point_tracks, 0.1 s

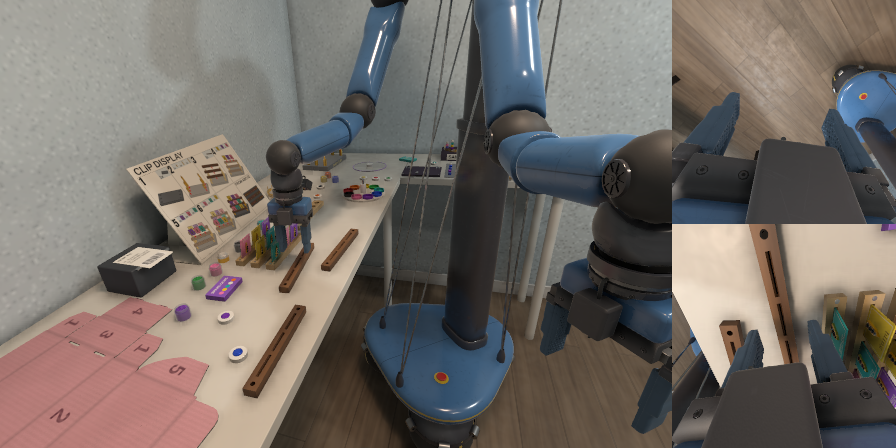R -101 54 863, 7 90 42, -97 -3 23, 52. L 280 163 375, 7 90 43, -34 -38 86, 94. Base. Camera 473, -7 -90 -43
0: (288.2, 199.9, 0.812)
1: (308.0, 245.7, 0.854)
2: (280.7, 244.3, 0.871)
10: (626.0, 281.6, 0.324)
11: (548.6, 338.7, 0.425)
12: (654.0, 419.6, 0.326)
base: (0.000, 0.000, 0.000)

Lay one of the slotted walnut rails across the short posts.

0: (289.3, 205.6, 0.817)
1: (307.2, 250.7, 0.861)
2: (283.4, 249.4, 0.875)
10: (626.1, 281.5, 0.324)
11: (548.6, 338.6, 0.425)
12: (654.0, 419.5, 0.326)
